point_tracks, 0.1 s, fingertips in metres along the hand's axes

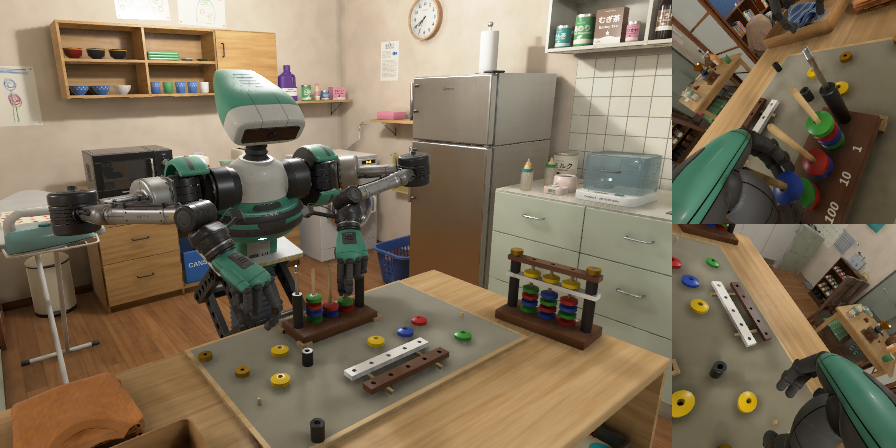R -150 177 893, 2 96 27, 91 9 -40, 46, tips 15 16 124, 23 77 125, 7 77 126, -10 41 66, -21 39 59. L 21 152 1155, 1 96 27, -5 -27 96, 31, tips 15 -23 124, 24 -67 126, 6 -70 125, -10 -43 56, -22 -42 51. Base. Camera 557, -2 -96 -27
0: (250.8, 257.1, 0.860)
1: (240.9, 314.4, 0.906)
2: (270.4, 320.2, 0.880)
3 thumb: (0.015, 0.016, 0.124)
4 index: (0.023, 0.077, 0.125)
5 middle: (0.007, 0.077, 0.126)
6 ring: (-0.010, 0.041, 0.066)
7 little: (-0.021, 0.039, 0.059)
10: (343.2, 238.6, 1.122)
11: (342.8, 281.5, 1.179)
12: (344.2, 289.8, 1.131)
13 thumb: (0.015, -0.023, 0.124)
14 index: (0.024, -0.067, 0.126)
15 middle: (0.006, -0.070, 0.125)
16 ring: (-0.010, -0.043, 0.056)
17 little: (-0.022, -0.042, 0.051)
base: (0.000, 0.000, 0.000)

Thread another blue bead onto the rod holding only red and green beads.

0: (250.9, 257.3, 0.860)
1: (240.9, 314.5, 0.905)
2: (270.6, 320.4, 0.879)
3 thumb: (0.014, 0.016, 0.124)
7 little: (-0.022, 0.039, 0.060)
10: (343.3, 238.9, 1.122)
11: (343.0, 282.8, 1.172)
12: (344.1, 288.9, 1.137)
13 thumb: (0.015, -0.024, 0.124)
15 middle: (0.006, -0.069, 0.125)
16 ring: (-0.011, -0.043, 0.056)
17 little: (-0.022, -0.041, 0.051)
